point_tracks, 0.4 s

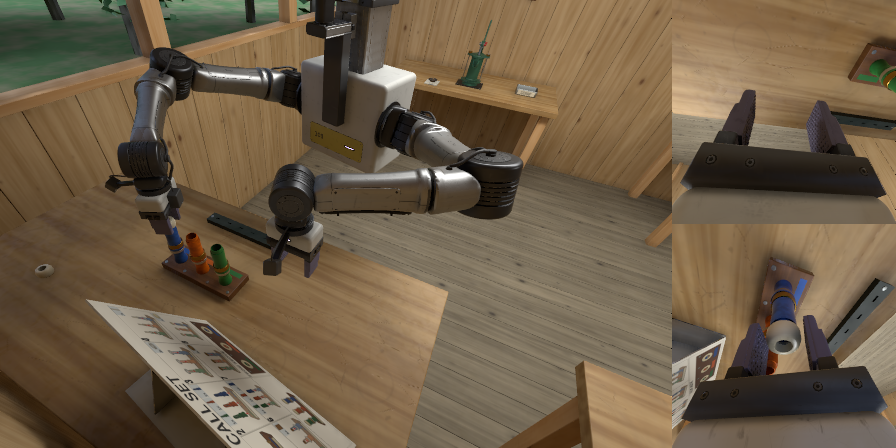R -406 -4 766, -8 74 67, -4 -68 73, 42. L -81 75 645, -6 74 67, -90 -34 29, 60. Base. Camera 692, 6 -74 -67
0: (151.2, 180.1, 0.686)
1: (162.0, 230.1, 0.743)
2: (171.0, 212.7, 0.789)
10: (293.2, 215.4, 0.564)
11: (278.3, 252.8, 0.656)
12: (312.1, 267.4, 0.633)
base: (0.000, 0.000, 0.000)

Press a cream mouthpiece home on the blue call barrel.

0: (158.8, 198.7, 0.721)
1: (169.4, 243.2, 0.784)
2: (175.9, 229.3, 0.820)
10: (293.2, 215.5, 0.564)
11: (278.3, 252.8, 0.656)
12: (312.1, 267.4, 0.633)
